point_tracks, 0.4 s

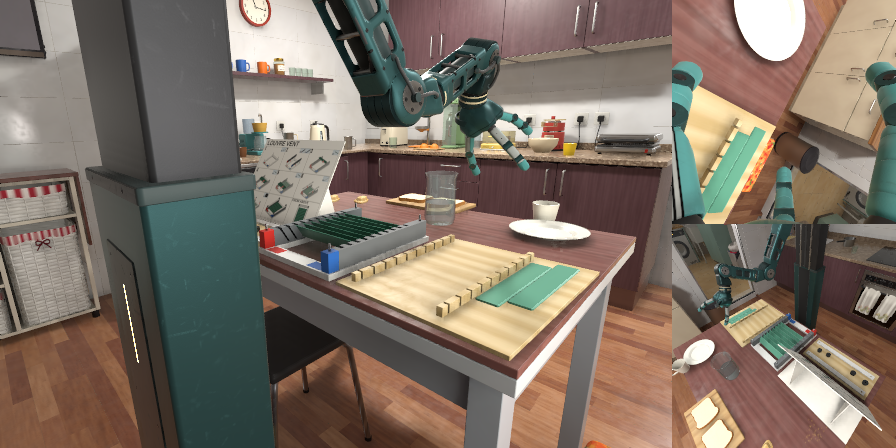R 403 -163 884, 68 67 29, 62 -32 -71, 148, tips 0 -85 153, 73 42 152, -73 42 153. Base. Camera 322, -2 -96 -26
0: (477.4, 115.2, 0.850)
1: (474.8, 169.0, 0.944)
2: (542.7, 136.4, 0.825)
3: (0.000, -0.085, 0.153)
4: (0.073, 0.042, 0.152)
5: (-0.073, 0.042, 0.153)
base: (0.000, 0.000, 0.000)

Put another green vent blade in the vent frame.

0: (515.7, 104.8, 0.862)
1: (520.8, 155.2, 0.953)
2: (585.4, 123.3, 0.804)
3: (0.000, -0.085, 0.152)
5: (-0.073, 0.042, 0.152)
